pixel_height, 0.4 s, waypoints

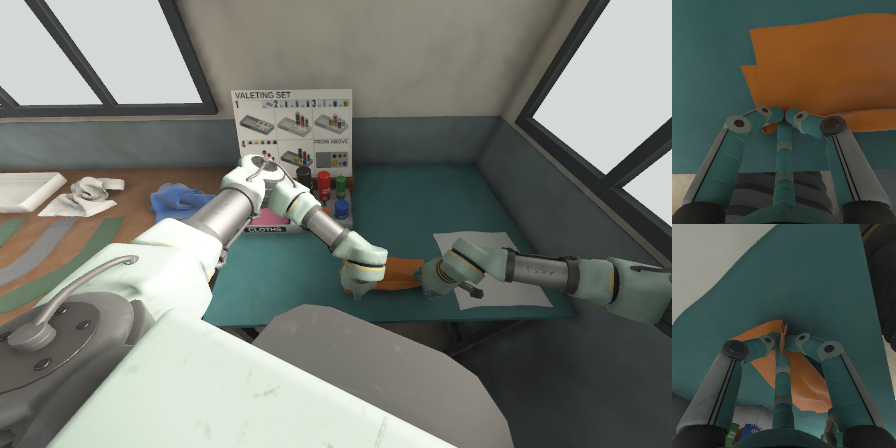R 263 625 291, -1 97 24, -88 11 -47, 4, tips 0 -11 147, 6 4 144, -10 4 147. L 57 626 289, -1 97 24, 88 -10 47, 5, tips 0 11 147, 11 -3 147, -8 -4 145. Base. Head 22 50. Camera 653, 0 77 64, 100 0 0

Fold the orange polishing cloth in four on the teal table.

R424274046495500500496t500501499i494496496m501501499 L355275045496500500495t500499499i497498499m509504495
